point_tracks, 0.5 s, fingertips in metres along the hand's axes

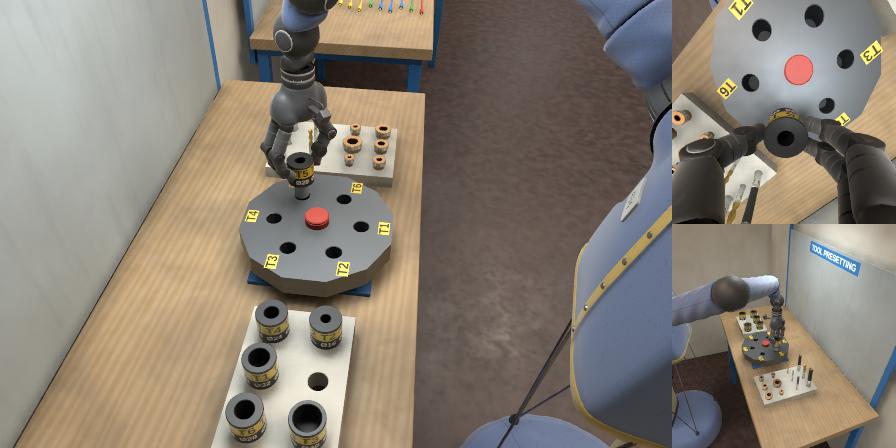R -69 -122 1059, -2 73 69, -82 39 -43, 44, tips 0 -34 176, 15 33 178, -15 33 178. Base. Camera 805, 0 -72 -70
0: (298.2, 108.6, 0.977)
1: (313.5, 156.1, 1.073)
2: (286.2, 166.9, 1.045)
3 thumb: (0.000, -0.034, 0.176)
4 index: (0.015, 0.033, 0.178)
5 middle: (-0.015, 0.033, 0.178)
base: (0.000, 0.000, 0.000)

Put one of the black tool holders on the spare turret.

0: (298.7, 117.1, 0.989)
1: (310.6, 164.5, 1.082)
2: (290.0, 172.8, 1.061)
3 thumb: (0.000, -0.010, 0.168)
4 index: (0.015, 0.013, 0.172)
5 middle: (-0.015, 0.013, 0.172)
